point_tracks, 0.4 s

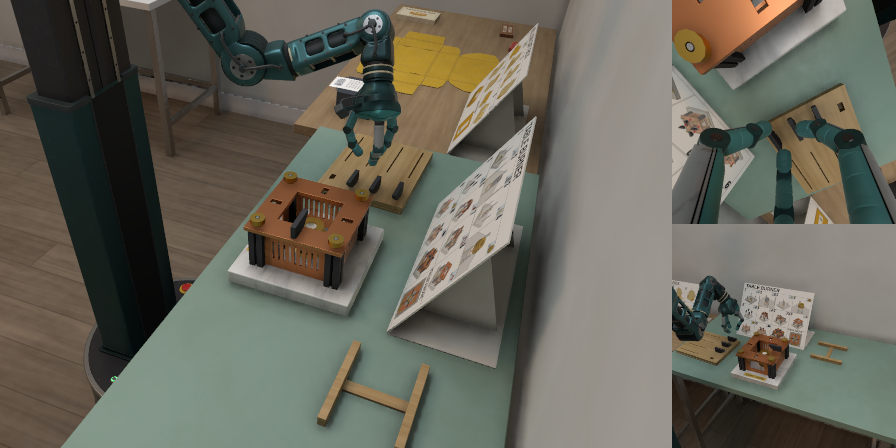R 73 -150 1187, -7 78 62, -14 -62 77, 33, tips 0 -25 152, 21 12 153, -22 13 153. Base. Camera 768, 5 -78 -62
0: (376.1, 98.9, 1.113)
1: (372.1, 158.3, 1.167)
2: (367.4, 144.9, 1.208)
3: (0.000, -0.025, 0.152)
4: (0.021, 0.012, 0.153)
5: (-0.022, 0.013, 0.153)
base: (0.000, 0.000, 0.000)

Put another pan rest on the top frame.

0: (385.2, 113.9, 1.192)
1: (381.9, 168.9, 1.246)
2: (377.3, 156.2, 1.287)
3: (0.000, -0.025, 0.153)
5: (-0.022, 0.012, 0.153)
